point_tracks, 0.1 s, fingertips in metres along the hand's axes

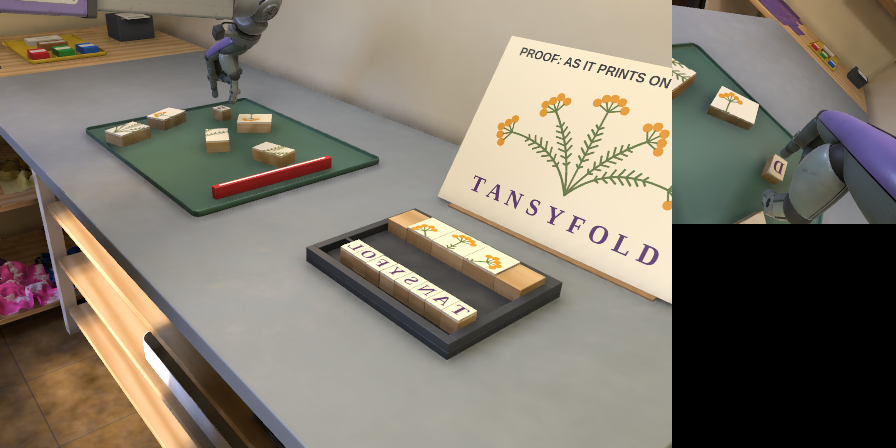R -235 -271 1334, -2 89 46, -71 -33 62, 23, tips 15 19 122, 15 77 123, 7 36 87, -9 31 79, -18 32 70. Base. Camera 443, 2 -89 -46
0: (218.5, 34.3, 1.279)
1: (228.6, 95.3, 1.321)
2: (216.3, 91.1, 1.347)
3 thumb: (0.015, 0.019, 0.122)
4 index: (0.015, 0.077, 0.123)
5 middle: (0.007, 0.036, 0.087)
6 ring: (-0.009, 0.031, 0.079)
7 little: (-0.018, 0.032, 0.070)
base: (0.000, 0.000, 0.000)

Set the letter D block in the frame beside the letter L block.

0: (216.2, 37.5, 1.302)
1: (226.6, 97.1, 1.345)
2: (213.6, 93.1, 1.370)
3 thumb: (0.014, 0.019, 0.122)
5 middle: (0.006, 0.036, 0.087)
6 ring: (-0.009, 0.032, 0.077)
7 little: (-0.018, 0.032, 0.071)
